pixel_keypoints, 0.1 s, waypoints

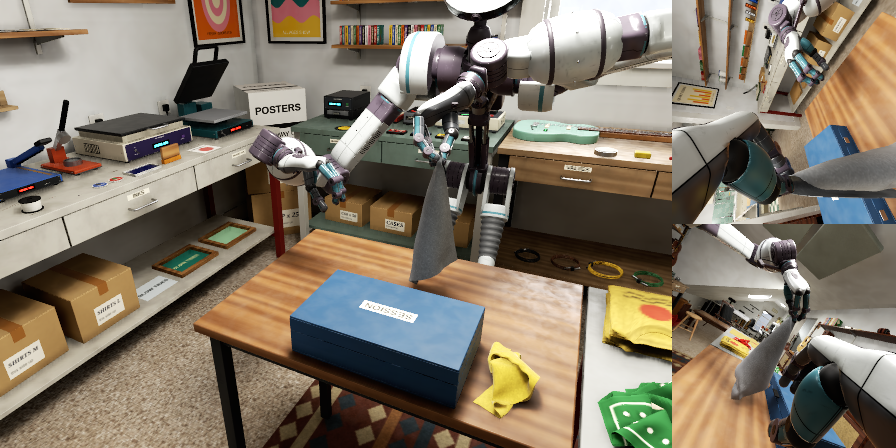R -15 -63 1225, 44 90 -1, 59 -30 -75, 50, tips 21 22 153, 30 93 155, 6 93 154. L 221 -148 1000, -6 95 -29, 99 3 -13, 0, tips 21 -48 154, 30 -63 155, 6 -62 155. Base. Camera 1456, -2 -91 -42

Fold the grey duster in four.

R474405499485471502502457497t500500500i500500500m500499500 L598327500t503473490i499518493m501508496 B500500500
